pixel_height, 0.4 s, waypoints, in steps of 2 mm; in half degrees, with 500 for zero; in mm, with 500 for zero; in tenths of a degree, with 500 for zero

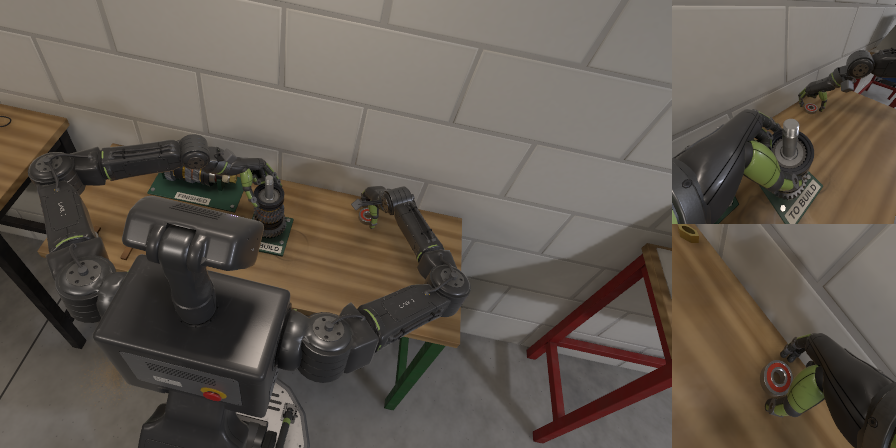R 230 1094 862, -1 100 2, -20 -2 98, 70, tips 15 4 124, 23 89 125, 6 89 125, -10 40 66, -21 39 59. L -72 945 786, 49 80 -34, -59 2 -81, 49, tips 14 -5 125, 15 -92 127, 6 -45 62, -10 -44 55, -22 -42 51. Base. Camera 1895, 9 80 59, 99 -12 0

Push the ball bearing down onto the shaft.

R368213399500500500493t500505500i500495500m500495500r499500500l499500500 L266194472500500500485t503473498i501522501m500500500r500500500l500500500
